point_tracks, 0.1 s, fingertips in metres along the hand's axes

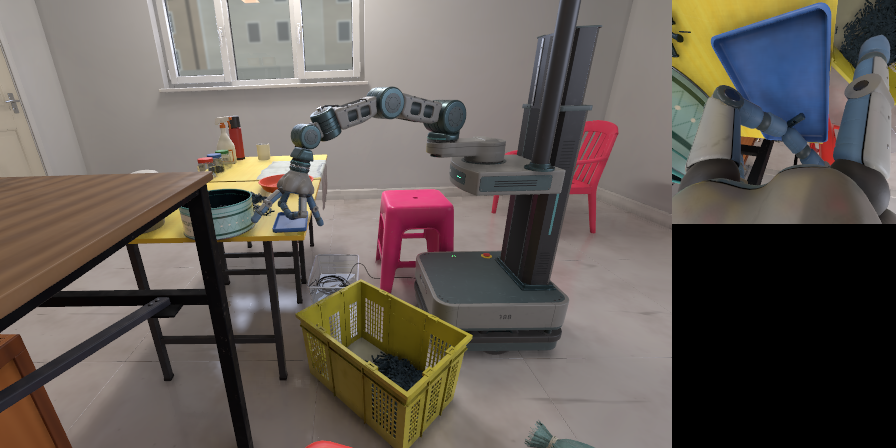R -143 -3 1024, -21 96 19, 57 28 -77, 0, tips 0 -9 127, 114 0 146, 0 10 127, -111 0 148. Camera 997, -3 -93 -36
0: (295.5, 183.2, 1.001)
1: (286.5, 221.1, 1.031)
2: (289.5, 222.9, 1.016)
3 thumb: (0.000, -0.009, 0.127)
4 index: (0.114, 0.000, 0.146)
5 middle: (0.000, 0.010, 0.127)
6 ring: (-0.111, 0.000, 0.148)

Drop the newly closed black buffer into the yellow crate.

0: (295.7, 182.9, 1.000)
1: (286.6, 220.8, 1.030)
2: (289.6, 222.6, 1.015)
3 thumb: (0.000, -0.008, 0.126)
4 index: (0.115, 0.000, 0.145)
5 middle: (0.000, 0.008, 0.126)
6 ring: (-0.110, 0.000, 0.149)
